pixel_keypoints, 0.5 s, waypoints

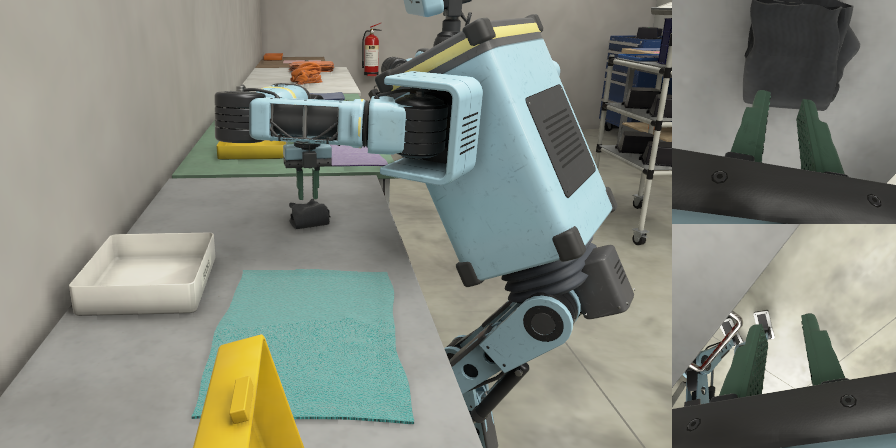R 169 -239 1832, 0 94 34, 55 -28 78, 30. L -69 -73 1531, 0 94 34, 98 -6 17, 24. Base. Camera 1330, -1 -94 -34

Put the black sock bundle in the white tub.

R557316500 L471382506489452508454455503 B499500500
